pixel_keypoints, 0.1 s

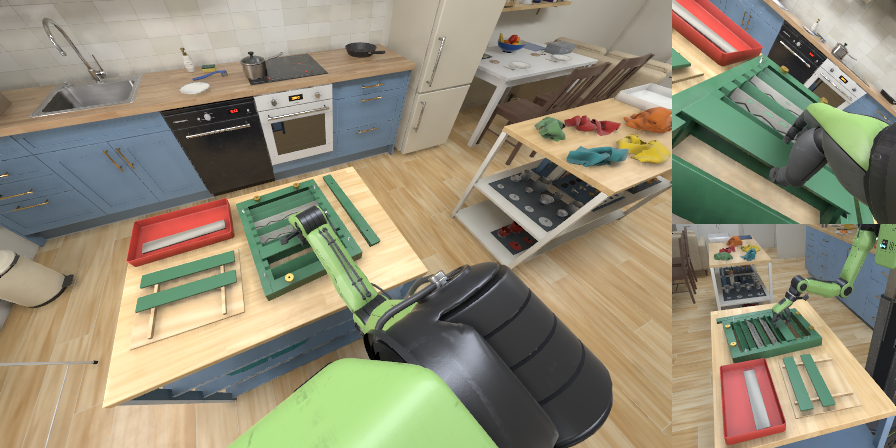R -125 46 789, 0 61 79, -46 -70 55, 26, tips 15 19 124, 15 75 125, 6 44 63, -10 42 56. Base. Head -35 52. Camera 704, 0 -62 -79

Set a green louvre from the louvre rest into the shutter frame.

R461488492465523505462513492t501512498i501488498m500500500r500500500 B500500500 E500500
